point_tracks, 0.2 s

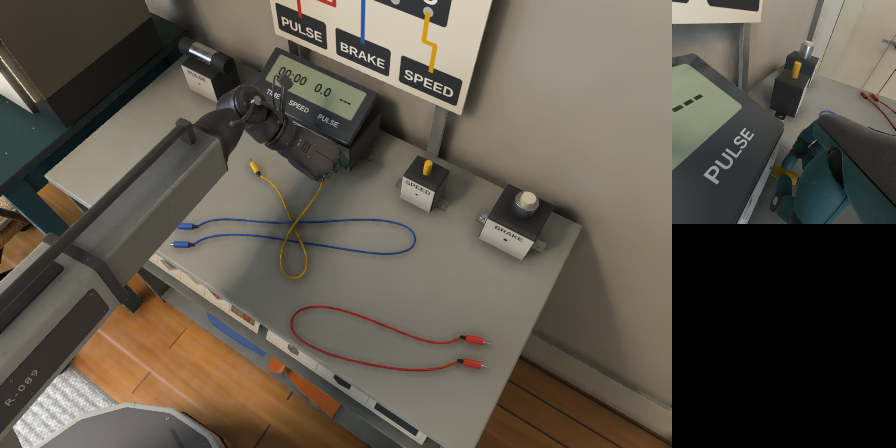R -8 -125 996, 25 16 95, 83 46 -30, 0, tips 15 37 105, 19 56 103, 7 32 71, -8 29 64, -17 31 57. Base. Camera 827, -3 -50 -86
0: (313.4, 141.9, 0.881)
1: (327.0, 158.5, 0.999)
2: (335.3, 162.7, 0.993)
3: (0.015, 0.037, 0.105)
4: (0.019, 0.056, 0.103)
5: (0.007, 0.032, 0.071)
6: (-0.008, 0.029, 0.064)
7: (-0.017, 0.031, 0.057)
base: (0.000, 0.000, 0.000)

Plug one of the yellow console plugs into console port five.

0: (316.3, 138.8, 0.886)
1: (329.3, 155.6, 1.004)
2: (337.7, 159.9, 0.998)
3: (0.021, 0.060, 0.088)
4: (0.025, 0.036, 0.086)
5: (0.007, 0.032, 0.070)
6: (-0.008, 0.029, 0.063)
7: (-0.016, 0.031, 0.058)
